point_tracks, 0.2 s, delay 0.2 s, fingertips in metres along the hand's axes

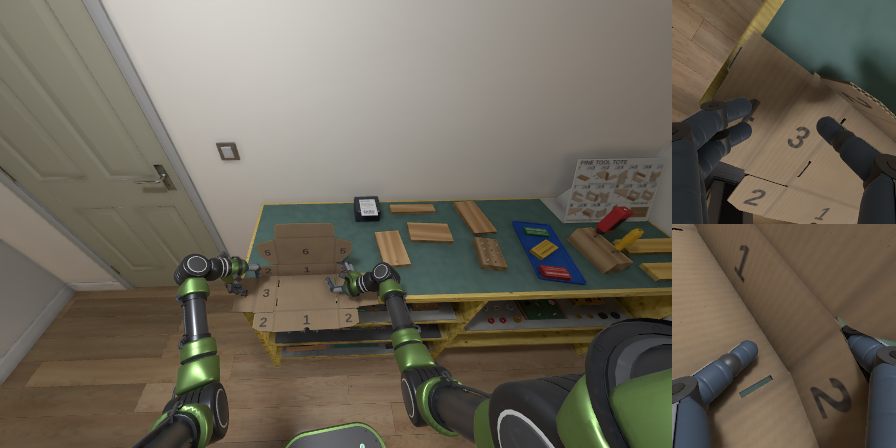R -14 192 952, -66 -19 73, 46 -87 19, 54, tips 0 -31 144, 12 35 146, -12 46 145. L -317 210 878, 12 53 84, 80 -55 23, 54, tips 0 37 145, 12 -35 146, -12 -35 146. Base. Camera 840, 0 -71 -71
0: (353.3, 283.2, 0.865)
1: (327.1, 280.5, 0.945)
2: (335.9, 263.3, 0.959)
3 thumb: (0.000, -0.031, 0.144)
4 index: (0.012, 0.035, 0.146)
5 middle: (-0.012, 0.046, 0.145)
10: (231.8, 268.4, 0.777)
11: (256.7, 274.6, 0.887)
12: (238.6, 287.1, 0.869)
13 thumb: (0.000, 0.037, 0.145)
14 index: (0.012, -0.035, 0.146)
15 middle: (-0.012, -0.035, 0.146)
base: (0.000, 0.000, 0.000)

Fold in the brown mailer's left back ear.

0: (352.6, 285.8, 0.873)
1: (327.1, 281.3, 0.953)
2: (334.2, 267.7, 0.965)
3 thumb: (0.000, -0.034, 0.146)
4 index: (0.012, 0.031, 0.146)
5 middle: (-0.012, 0.037, 0.146)
10: (236.2, 256.0, 0.838)
11: (258.3, 261.6, 0.951)
12: (244.0, 276.5, 0.925)
